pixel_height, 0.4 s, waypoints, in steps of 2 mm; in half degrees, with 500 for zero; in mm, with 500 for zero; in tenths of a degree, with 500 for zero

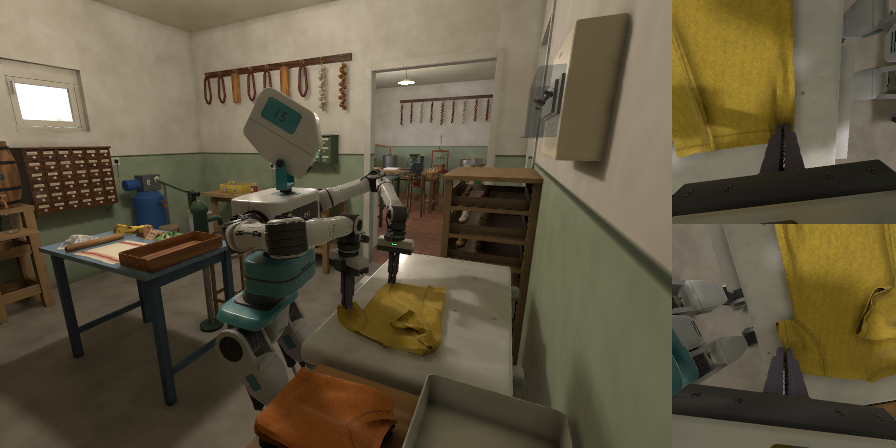R 30 493 944, -3 100 1, 66 2 -75, 4. L 210 514 1175, -5 100 2, -93 -5 36, 3. Base. Camera 1388, 0 24 97, 100 1 0

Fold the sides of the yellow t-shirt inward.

R357293468501479504501 L394276444504500508503
